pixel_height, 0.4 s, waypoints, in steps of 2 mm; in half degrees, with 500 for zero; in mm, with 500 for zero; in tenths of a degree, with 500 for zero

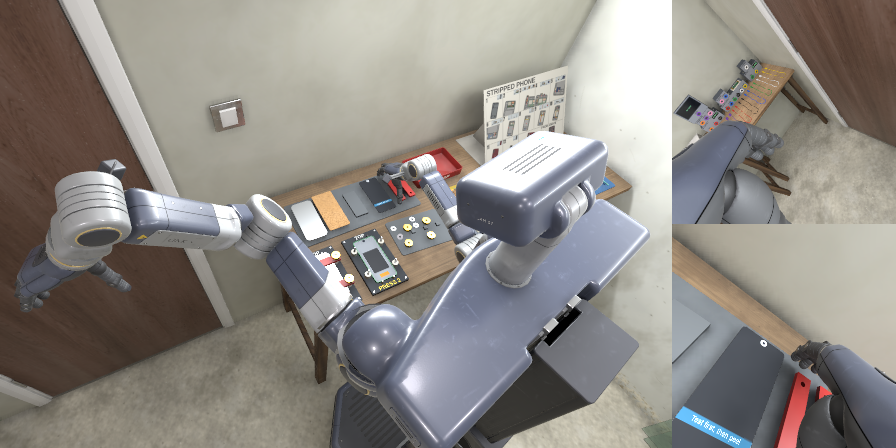R 235 1030 940, 0 100 1, -41 0 91, 96, tips 16 -26 115, 21 120 115, 5 119 117, -13 121 113, -29 117 92. L -370 552 281, 0 100 0, 100 0 3, 96, tips 15 12 123, 21 -106 124, 4 -106 125, -13 -107 122, -28 -104 102. Base. Camera 1919, 3 80 60, 100 -4 0

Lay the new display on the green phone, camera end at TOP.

R387184454500466500500t500499500m499500500r500500500l500501499 L083286684 B500500500
